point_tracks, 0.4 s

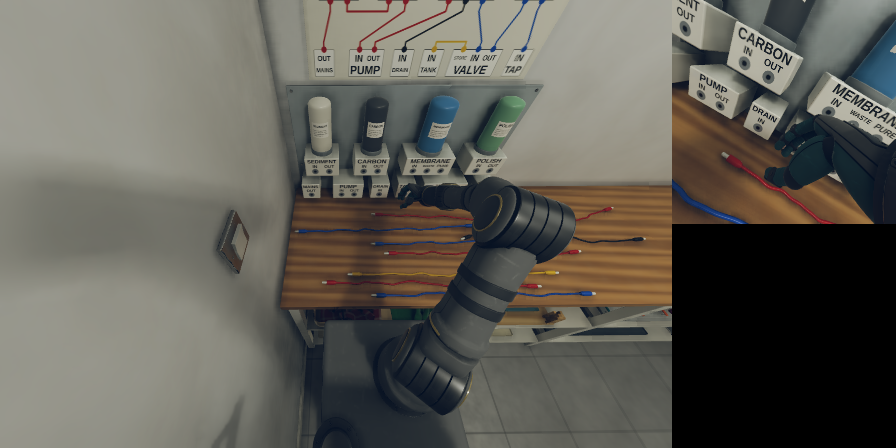R 238 -81 810, -31 46 83, 7 -86 50, 25, tips 13 21 105, 20 58 106, 5 59 105. Base. Head 0 52. Camera 1535, 0 -61 -79
0: (422.0, 180.2, 0.711)
1: (401.4, 205.9, 0.799)
2: (400.4, 195.7, 0.822)
3: (0.013, 0.021, 0.105)
4: (0.020, 0.058, 0.106)
5: (0.005, 0.059, 0.105)
base: (0.000, 0.000, 0.000)
head: (-0.001, 0.909)

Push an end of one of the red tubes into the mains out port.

0: (413.8, 192.0, 0.784)
1: (391.7, 211.6, 0.872)
2: (391.6, 201.7, 0.893)
3: (0.013, 0.020, 0.105)
